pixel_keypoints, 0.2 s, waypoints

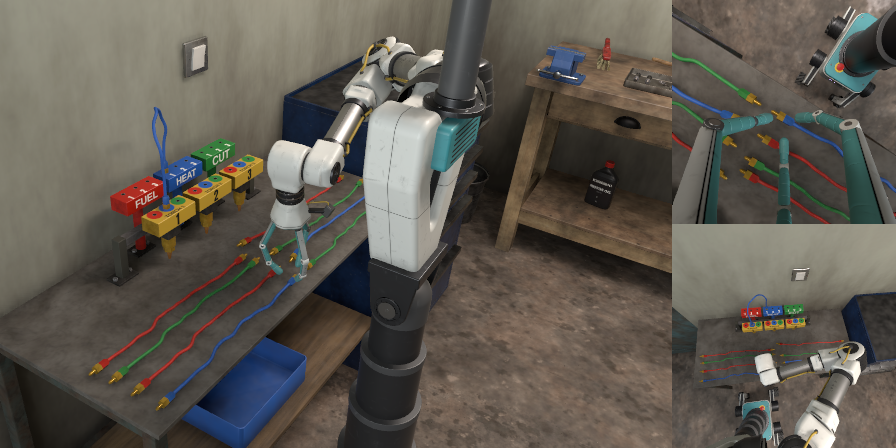R -101 104 1501, -2 79 62, -49 53 -70, 40, tips 0 -26 200, 23 13 200, -23 14 200. Base. Camera 929, 8 -84 -53

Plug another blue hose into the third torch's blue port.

R454514505461566503449585506t500500500i500500500m501500500 B500500500
